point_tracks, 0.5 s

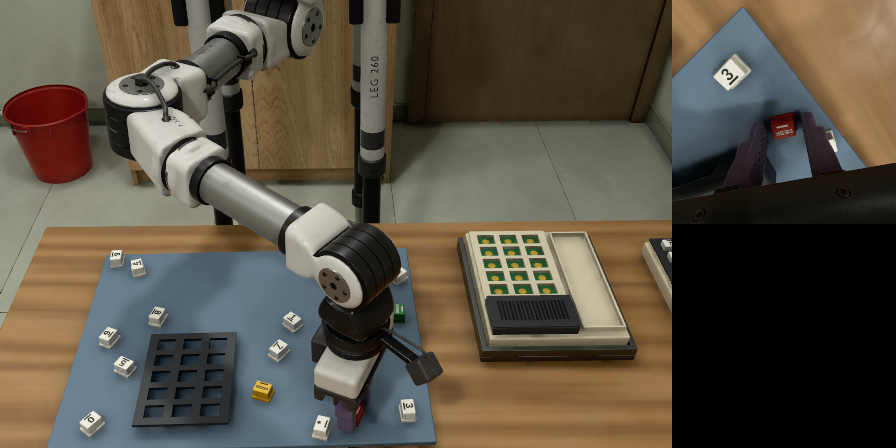R 20 211 837, 0 77 64, -40 59 -70, 32. Base. Camera 725, 0 -77 -64
0: (354.5, 337.2, 0.760)
1: (361.3, 389.7, 0.856)
2: (343.9, 424.5, 0.819)
base: (0.000, 0.000, 0.000)

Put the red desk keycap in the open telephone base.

0: (357.8, 327.4, 0.753)
1: (361.6, 386.9, 0.843)
2: (349.8, 410.3, 0.818)
